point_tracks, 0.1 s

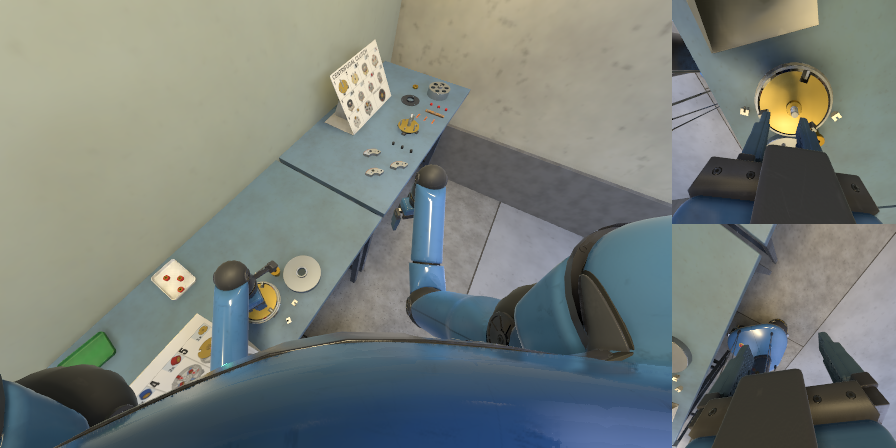R 246 -3 832, 0 50 86, 99 -14 8, 94. L -241 236 769, 1 51 86, -53 -73 43, 39. Base. Camera 895, 0 -51 -86
0: (418.4, 201.4, 0.728)
1: (391.7, 224.5, 0.827)
2: (424.2, 219.7, 0.837)
10: (245.3, 287.9, 0.665)
11: (254.0, 290.7, 0.781)
12: (261.5, 307.0, 0.756)
base: (0.000, 0.000, 0.000)

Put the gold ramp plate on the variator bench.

0: (418.3, 201.4, 0.728)
1: (391.6, 224.5, 0.827)
2: (424.2, 219.7, 0.836)
10: (244.2, 287.7, 0.693)
11: (252.3, 290.6, 0.809)
12: (259.8, 306.1, 0.784)
